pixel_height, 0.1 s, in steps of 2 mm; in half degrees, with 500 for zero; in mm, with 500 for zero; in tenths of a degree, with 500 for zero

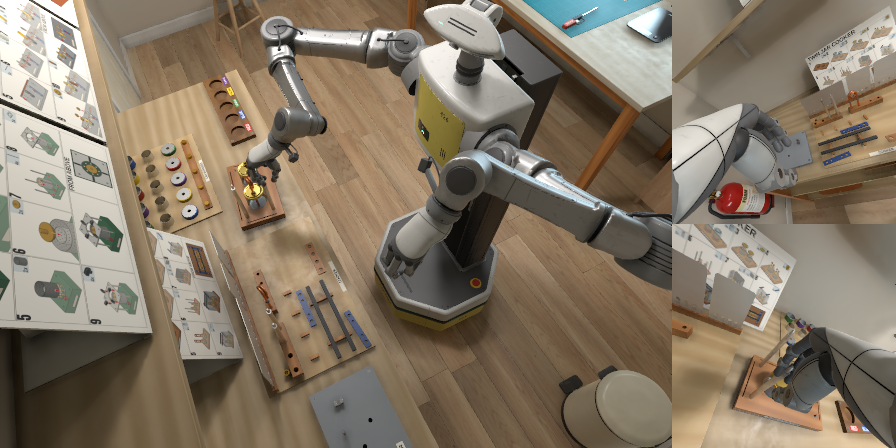R -295 1025 789, 0 100 -1, -99 -1 -11, 13, tips 16 33 134, 27 63 134, 5 62 133, -11 45 69. L 77 807 394, -1 100 0, 77 0 64, 35, tips 14 -25 134, 26 -77 136, 7 -77 135, -11 -43 71. Base. Camera 2061, -7 85 52, 100 8 0

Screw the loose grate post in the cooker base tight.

R265178517501501500517t499497500i499513501m502517503r500499502 L404259627500500500499t499500500i500501500r500500500 B500500500
